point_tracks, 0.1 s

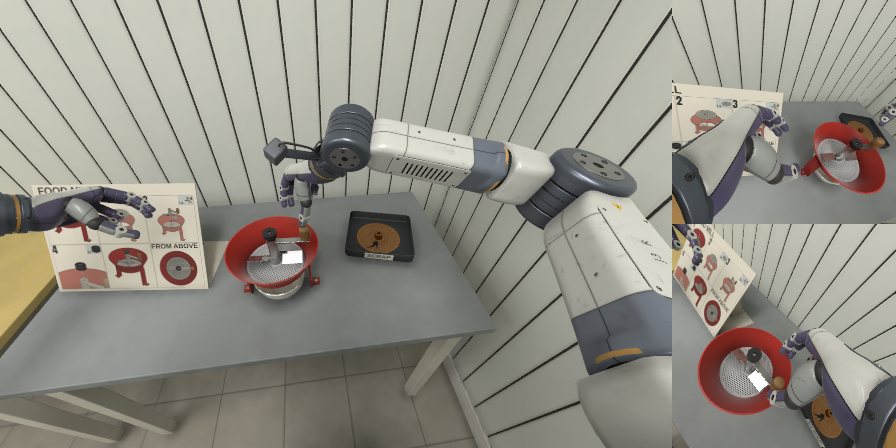R -88 -28 520, -21 79 58, -51 -59 63, 60, tips 15 9 124, 24 84 125, 6 85 126, -10 40 66, -21 39 60. L -390 -5 481, 72 42 55, 20 63 -75, 55, tips 15 -12 124, 23 -82 125, 6 -82 126, -10 -40 66, -21 -39 60. Base. Camera 1392, 0 -74 -67
0: (301.2, 157.0, 0.451)
1: (301.8, 221.0, 0.495)
2: (286.8, 200.0, 0.546)
3: (0.015, 0.009, 0.124)
4: (0.024, 0.084, 0.125)
5: (0.006, 0.085, 0.126)
6: (-0.010, 0.040, 0.066)
7: (-0.021, 0.039, 0.060)
10: (56.0, 190.1, 0.414)
11: (130.0, 232.8, 0.453)
12: (145.3, 209.1, 0.509)
13: (0.015, -0.012, 0.124)
14: (0.023, -0.082, 0.125)
15: (0.006, -0.082, 0.126)
16: (-0.010, -0.040, 0.066)
17: (-0.021, -0.039, 0.060)
base: (0.000, 0.000, 0.000)

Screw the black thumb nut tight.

0: (332.2, 154.6, 0.453)
1: (321.8, 219.2, 0.487)
2: (306.3, 198.0, 0.539)
5: (0.006, 0.084, 0.126)
7: (-0.021, 0.039, 0.059)
10: (55.3, 189.9, 0.414)
11: (129.4, 232.8, 0.452)
12: (144.8, 209.0, 0.508)
